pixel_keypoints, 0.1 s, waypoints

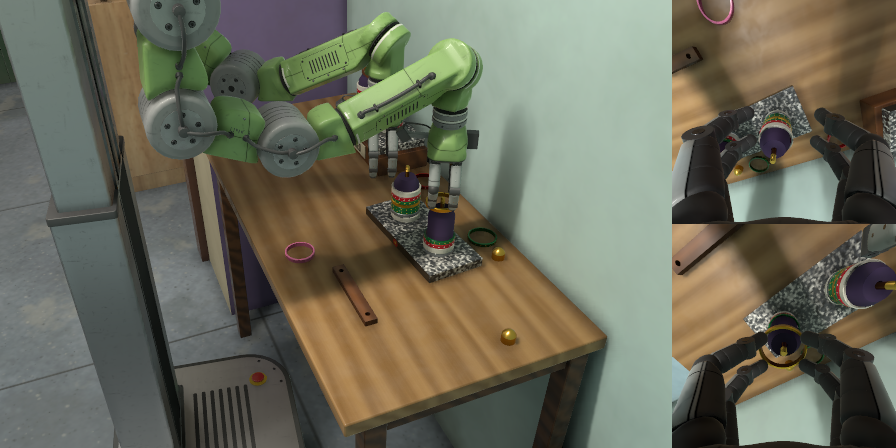R 198 -54 1234, 2 82 58, 14 -57 81, 36, tips 19 -25 145, 18 26 146, -18 25 145, -18 -28 146. L 92 -128 1344, 2 82 58, 2 -58 82, 66, tips 19 41 146, 18 -41 147, -18 -41 146, -18 41 147. Base. Camera 1617, -2 -82 -58

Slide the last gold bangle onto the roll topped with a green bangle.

R611370500605465505605447495t499510497i500481494m500483495r500519494 L546323500544388502545422498t500501500i500500500m500499500r500500500 B500500500
